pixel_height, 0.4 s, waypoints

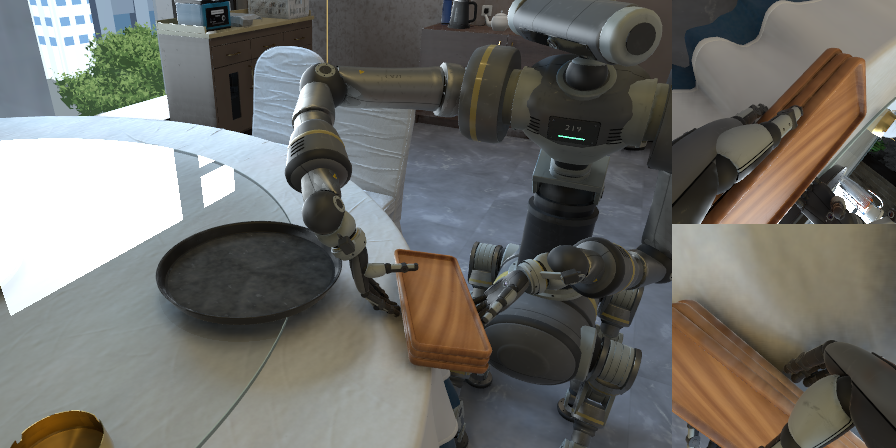R 123 532 779, 96 27 -6, -27 96 0, 81, tips 13 -11 103, 18 88 105, 4 86 106, -10 90 102, -24 88 86. L 241 531 784, -92 -39 -10, 35 -90 25, 41, tips 58 -73 73, 29 -123 78, 5 -132 82, -19 -125 78, -41 -104 69. Camera 553, 0 46 89, 100 -1 0

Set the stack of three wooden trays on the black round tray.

R402289019500500500500t500500500i500501500m499504499r500500500 L466290015500500500499t499500500i500499500m500500500r500500500l500500500
